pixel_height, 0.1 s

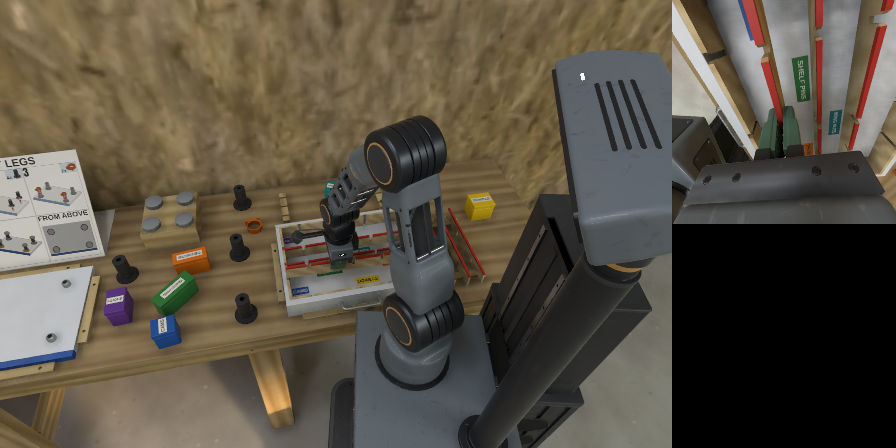R -3 874 692, -3 100 -1, -19 0 98, 4. Base. Camera 957, -1 73 69, 100 1 0

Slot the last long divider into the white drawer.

R337262078500500499496 B500500500
